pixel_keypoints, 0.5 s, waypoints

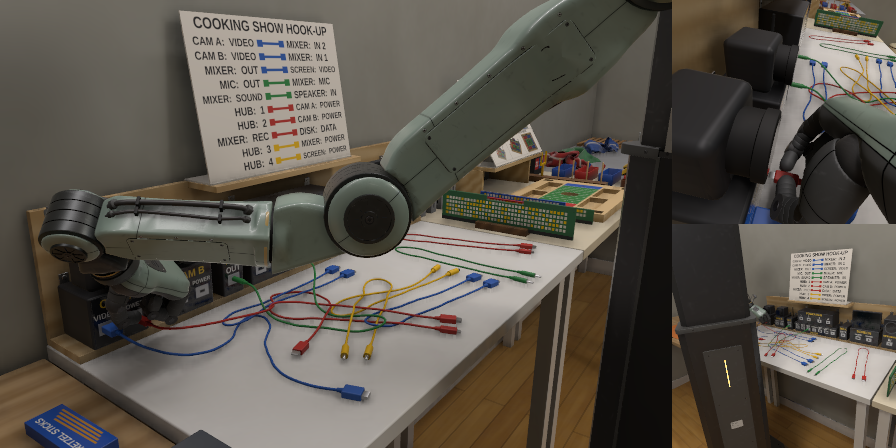R -304 152 869, -32 79 53, 72 -16 68, 0, tips 20 43 128, 25 69 132, 8 54 76, -13 52 67. Base. Camera 426, -1 -96 -27

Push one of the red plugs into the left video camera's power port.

R313555506297642506309637506t506522487i505478483m500500500r500500500 B500500500
